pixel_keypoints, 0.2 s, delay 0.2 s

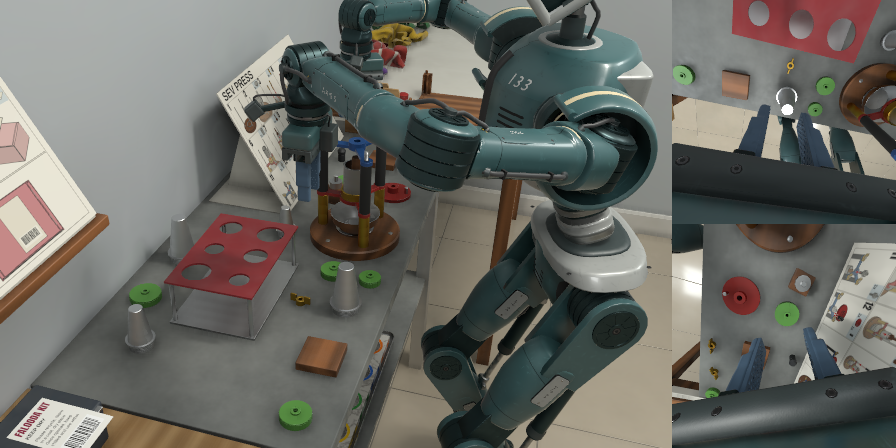R 39 -249 1595, -2 86 51, -98 9 -19, 44. L -45 -59 1188, -1 85 53, 29 -50 81, 32. Base. Camera 828, 1 -85 -53

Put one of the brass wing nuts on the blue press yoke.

R517254551529329549502332550 L471343500 B500500500
